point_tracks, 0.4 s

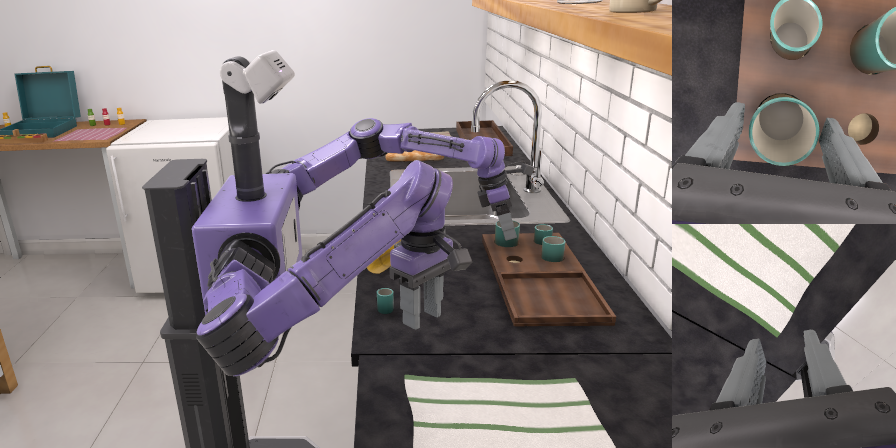R 139 144 960, 6 92 39, -76 29 -59, 40. L 440 10 1527, 35 88 32, -12 38 -91, 76. Base. Camera 680, -5 -92 -38
0: (421.0, 244.8, 0.913)
1: (433.3, 305.3, 0.977)
2: (408.2, 319.5, 0.942)
10: (494.0, 184.7, 1.488)
11: (509.2, 234.3, 1.483)
12: (504.0, 219.6, 1.571)
base: (0.000, 0.000, 0.000)

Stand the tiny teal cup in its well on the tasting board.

10: (491.4, 164.1, 1.462)
11: (506.6, 214.6, 1.456)
12: (502.1, 200.8, 1.544)
